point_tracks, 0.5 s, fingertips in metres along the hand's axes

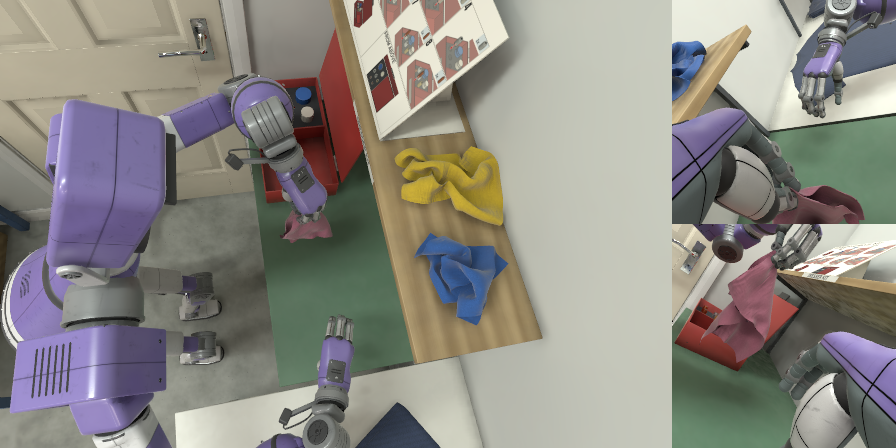R -10 253 905, 0 -15 99, 21 -97 -15, 62, tips 15 8 125, 21 85 125, 4 85 125, -12 86 121. L -73 -21 840, -11 35 93, -70 -69 18, 0, tips 15 -42 124, 23 -53 125, 6 -51 126, -13 -47 122. Base. Camera 1113, 11 -35 -93
0: (329.9, 362.6, 0.786)
1: (326.6, 353.3, 0.911)
2: (334.2, 319.1, 0.899)
3 thumb: (0.015, 0.008, 0.125)
4 index: (0.021, 0.085, 0.125)
5 middle: (0.004, 0.085, 0.125)
6 ring: (-0.012, 0.086, 0.121)
10: (301.5, 187.9, 0.728)
11: (296.4, 209.7, 0.842)
12: (303.1, 216.3, 0.838)
13 thumb: (0.015, -0.042, 0.124)
14 index: (0.023, -0.053, 0.125)
15 middle: (0.006, -0.051, 0.126)
16 ring: (-0.013, -0.047, 0.122)
base: (0.000, 0.000, 0.000)

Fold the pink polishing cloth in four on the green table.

0: (329.9, 362.7, 0.786)
1: (326.7, 353.2, 0.911)
2: (334.2, 319.2, 0.899)
3 thumb: (0.015, 0.008, 0.124)
5 middle: (0.004, 0.086, 0.125)
6 ring: (-0.012, 0.086, 0.122)
13 thumb: (0.021, -0.079, 0.101)
14 index: (0.019, -0.032, 0.114)
15 middle: (0.005, -0.038, 0.119)
